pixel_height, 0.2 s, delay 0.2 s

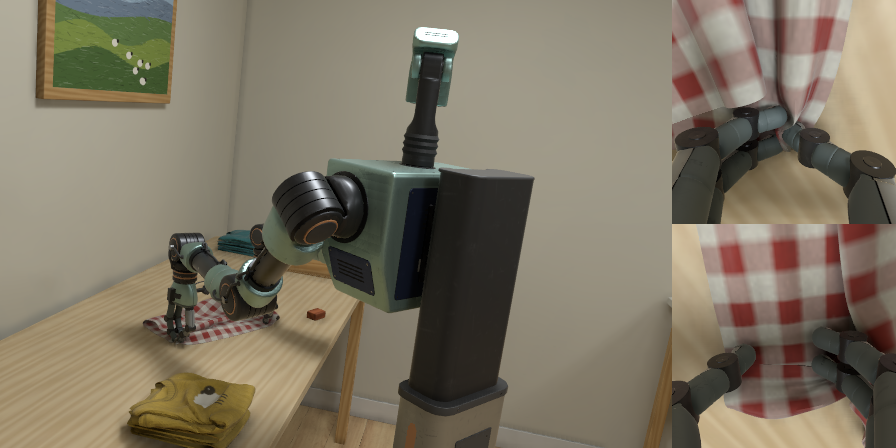R -146 628 1706, 0 100 0, -77 0 64, 41, tips 0 -30 146, 12 29 147, -12 29 147. L -318 632 1498, 0 100 0, 71 0 -70, 0, tips 0 7 143, 12 -6 144, -12 -7 144. Base. Camera 646, 2 19 98, 99 -12 0

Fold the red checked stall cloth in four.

R264313018500500500501t500500500i500500500m500500500 L179337011500500500501t500481489i500514494m500514494 B500500500
